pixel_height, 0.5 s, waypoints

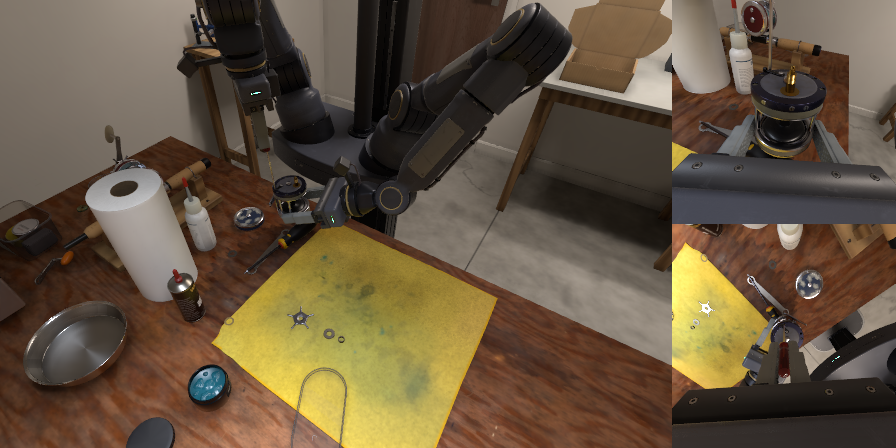R -134 353 596, 7 100 -2, -34 4 94, 11. L -89 523 606, -90 34 25, 27 0 96, 69. Base. Camera 594, 0 69 73, 100 0 0

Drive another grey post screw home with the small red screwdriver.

R263138240509638497489 L294205073500500501490 B500500500
